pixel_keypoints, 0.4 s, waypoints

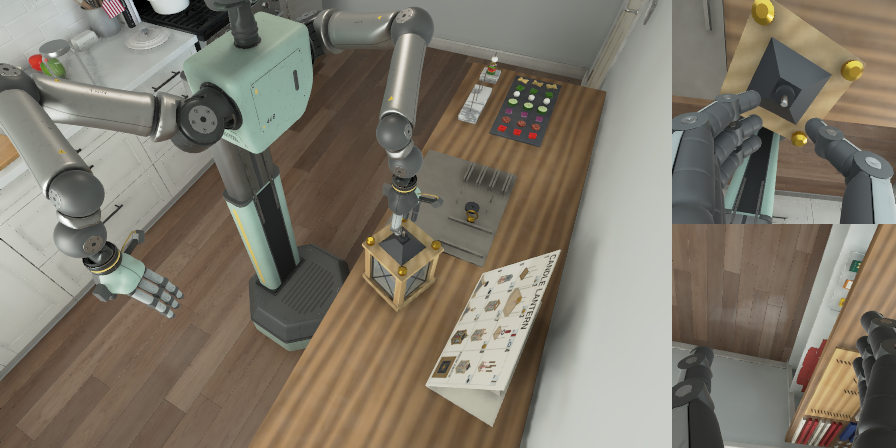R -417 160 870, 6 61 79, 98 10 -16, 126, tips 0 -75 145, 23 74 147, 0 74 147, -23 74 147. L 178 -4 1092, 10 59 80, -44 75 -49, 38, tips 0 29 146, 23 -29 148, 0 -28 148, -23 -28 148. Base. Camera 1188, -6 -60 -80

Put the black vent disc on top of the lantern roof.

R279567500276603500337617500m500500500r500500500 L566453500555527480574467519t500545500i500429483m500453499r500428482 B500500500
